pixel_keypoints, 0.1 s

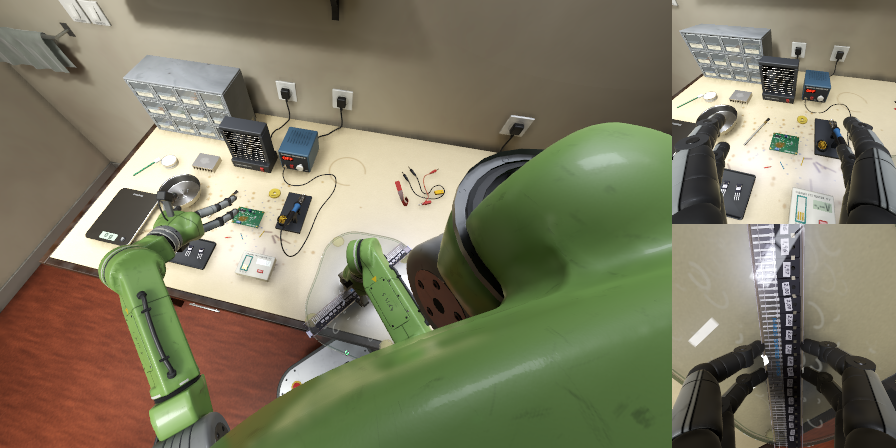R 64 200 823, -1 50 86, 62 68 -39, 39, tips 18 -28 145, 18 26 145, -18 27 146, -18 -27 146. L -330 -49 672, 5 -50 86, 100 5 -3, 126, tips 18 74 147, 18 -74 147, -18 -74 147, -18 73 147. Head -32 60. Camera 836, 0 -50 -87

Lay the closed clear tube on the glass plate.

R523577501513584503527609499t500500500i500500500m500501500r500499500 L341507500i500500500m500500500r500500500
